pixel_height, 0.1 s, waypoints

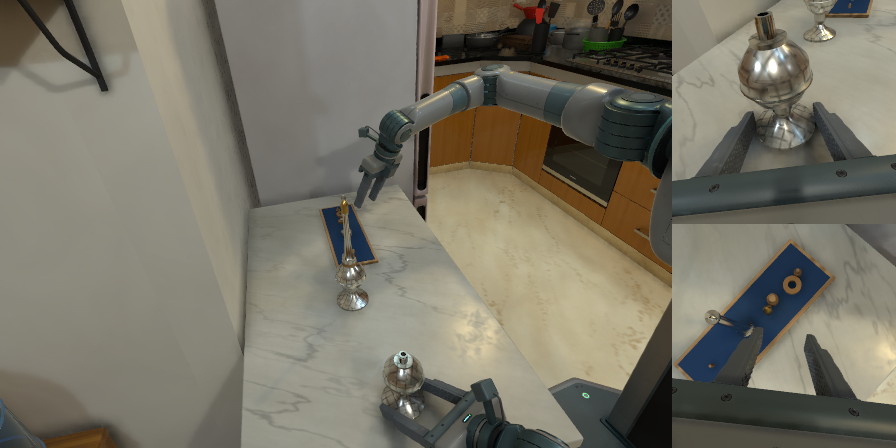R 42 562 1005, -34 92 21, 70 9 71, 57. L 69 650 408, -56 46 69, 78 0 63, 78. Base. Camera 667, -5 54 84, 100 9 0

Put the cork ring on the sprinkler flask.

R349194093507489500497 L403396017500500501490 B500500500
